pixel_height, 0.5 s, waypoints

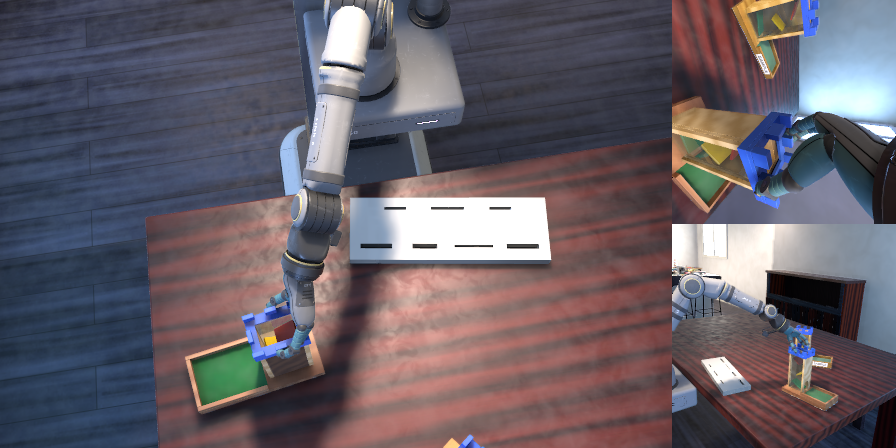R -131 1185 324, -60 78 -19, 32 1 -95, 67, tips 13 1 105, 17 82 106, 4 80 105. Base. Camera 1398, -3 92 39, 100 3 0

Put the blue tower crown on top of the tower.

R278325222502500504485t499512500i500498500m500491500 B500500500
